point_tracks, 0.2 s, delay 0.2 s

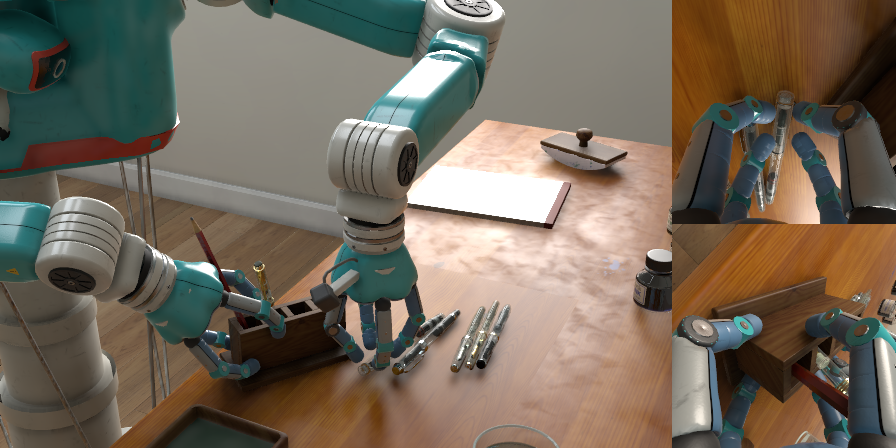R -86 116 943, 67 45 59, 74 -30 -61, 48, tips 0 -30 123, 30 0 122, 0 31 123, -30 0 123. L 40 130 948, 3 90 44, -98 11 -16, 24, tips 0 18 123, 18 0 123, 0 -19 123, -18 0 123. Camera 555, -2 -90 -44
0: (161.7, 288.0, 0.872)
1: (230.5, 342.5, 0.964)
2: (275.2, 327.6, 0.923)
3: (0.000, -0.030, 0.123)
4: (0.030, 0.000, 0.122)
5: (0.000, 0.031, 0.123)
6: (-0.030, 0.000, 0.123)
10: (373.1, 245.9, 0.895)
11: (353.2, 350.8, 0.944)
12: (394.5, 345.4, 0.951)
13: (0.000, 0.018, 0.123)
14: (0.018, 0.000, 0.123)
15: (0.000, -0.019, 0.123)
16: (-0.018, 0.000, 0.123)

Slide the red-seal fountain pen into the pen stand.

0: (161.7, 288.0, 0.872)
1: (235.1, 340.9, 0.959)
2: (270.2, 329.3, 0.927)
3: (0.000, -0.020, 0.119)
4: (0.013, 0.004, 0.116)
5: (-0.001, 0.013, 0.117)
6: (-0.012, 0.004, 0.116)
10: (375.6, 251.5, 0.895)
11: (355.9, 356.1, 0.944)
12: (396.3, 350.7, 0.951)
